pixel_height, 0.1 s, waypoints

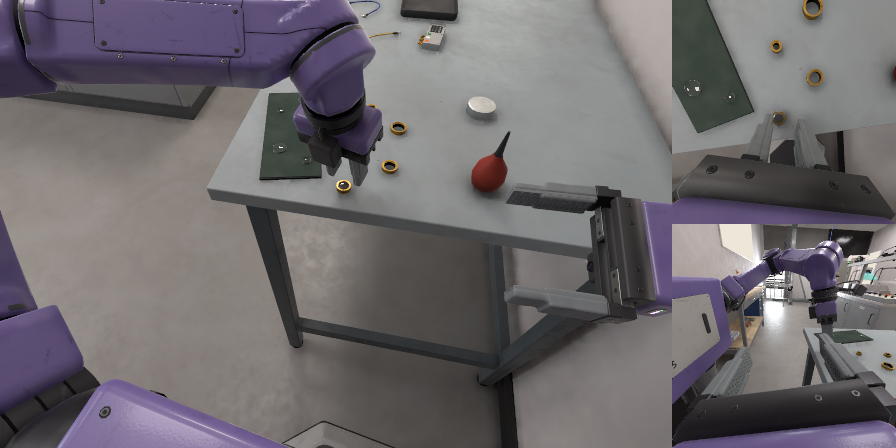R 179 291 192, -97 7 21, 19 -23 96, 94. L 16 374 374, 13 96 23, 88 0 -48, 32. Camera 426, 0 81 59, 100 0 0

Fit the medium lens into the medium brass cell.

R521241136 L345176094501499500500
